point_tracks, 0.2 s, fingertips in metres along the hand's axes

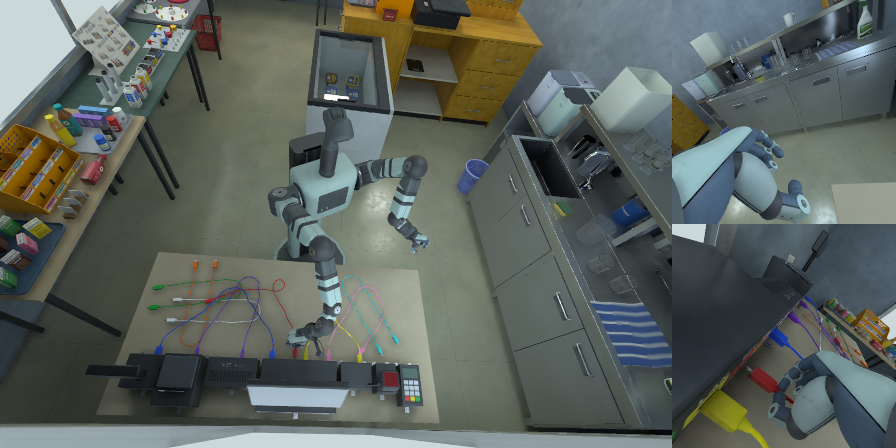R -163 490 1220, -15 71 69, -99 -15 -5, 0, tips 14 31 91, 16 45 92, 6 38 54, -8 36 47. L 393 124 1426, 9 82 56, -87 34 -36, 22, tips 14 -15 91, 13 -63 92, 6 -36 63, -8 -34 55. Base. Camera 1336, 12 -55 -83
0: (296.0, 331.6, 1.137)
1: (296.7, 345.7, 1.220)
2: (291.7, 345.0, 1.219)
3 thumb: (0.014, 0.031, 0.091)
4 index: (0.016, 0.045, 0.092)
5 middle: (0.006, 0.038, 0.054)
6 ring: (-0.008, 0.036, 0.047)
10: (420.6, 228.7, 1.358)
11: (415.5, 251.2, 1.419)
12: (422.3, 247.8, 1.434)
13 thumb: (0.014, -0.015, 0.091)
14 index: (0.013, -0.063, 0.092)
15 middle: (0.006, -0.036, 0.063)
16 ring: (-0.008, -0.034, 0.055)
base: (0.000, 0.000, 0.000)

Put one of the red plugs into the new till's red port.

0: (295.8, 333.0, 1.134)
1: (296.6, 347.0, 1.217)
2: (291.6, 346.3, 1.216)
3 thumb: (0.016, 0.037, 0.088)
4 index: (0.017, 0.041, 0.090)
10: (420.6, 228.7, 1.358)
11: (415.4, 251.2, 1.419)
12: (422.3, 247.8, 1.434)
16 ring: (-0.008, -0.033, 0.055)
